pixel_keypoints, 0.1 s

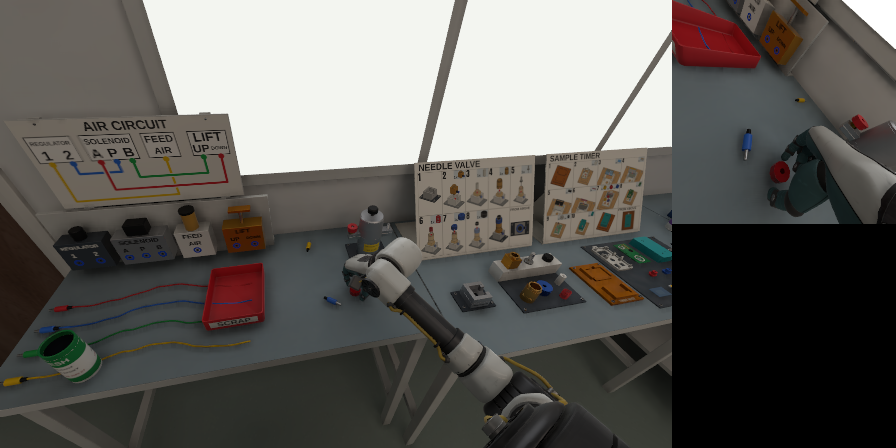R 53 177 753, -3 79 62, -59 -51 62, 26, tips 15 18 125, 15 75 125, 7 43 74, -10 40 66, -22 40 58. Base. Head -33 35. Camera 624, 3 -79 -62

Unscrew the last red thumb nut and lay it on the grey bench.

R522548501525605497512585504t500500500i500500500m500500500r500500500l500500500 B500500500
